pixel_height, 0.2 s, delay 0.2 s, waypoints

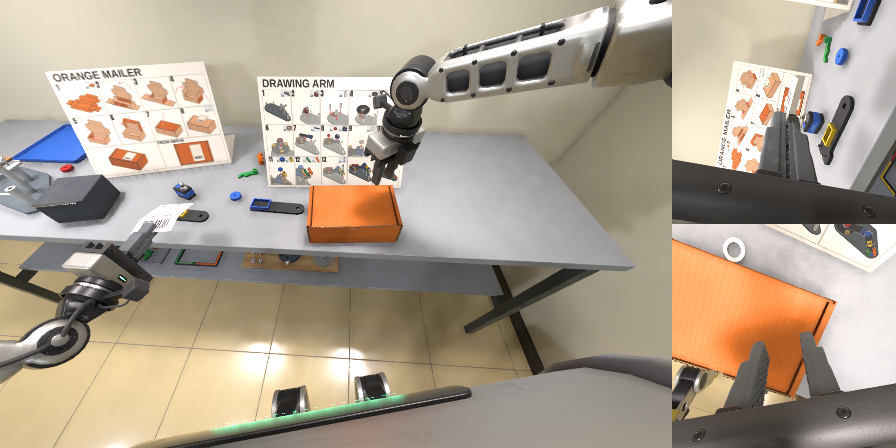R 111 345 418, -6 99 13, 83 -3 56, 30. L -377 363 271, 8 7 99, 0 100 -7, 0. Base. Head -8 52. Camera 492, 0 78 62, 100 0 0

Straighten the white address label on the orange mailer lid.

R388168146505534504500 L202223129500495500499 B501500500
